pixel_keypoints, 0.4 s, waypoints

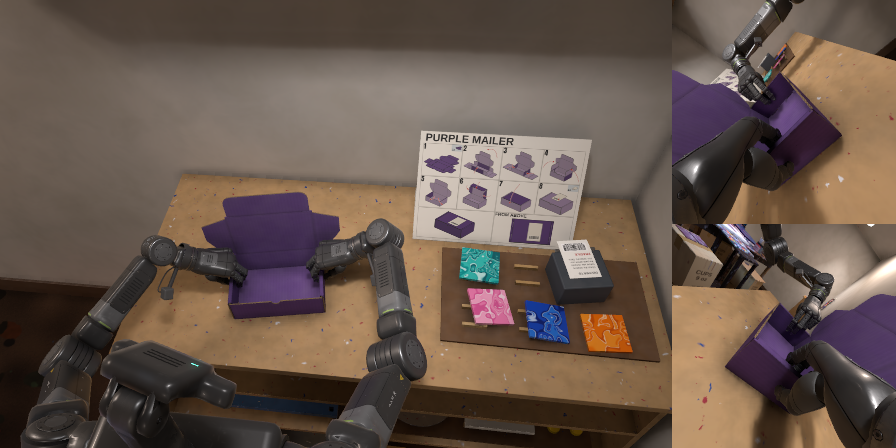R -34 133 1434, -25 52 82, -97 -9 -23, 4, tips 15 38 122, 24 57 124, 3 57 124, -10 43 58, -21 41 52. L -263 149 1445, 25 46 85, -97 15 21, 5, tips 16 -38 123, 23 -58 124, 6 -58 124, -10 -43 55, -22 -42 50. Base. Camera 1241, -5 -63 -77

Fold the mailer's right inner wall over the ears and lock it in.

R496544503489577502483576504t503522491i498489496m502488494r500500499l500500500 L380563512396594509401592511t502487496i499506498m500505498r500500500l500500500 B500500500
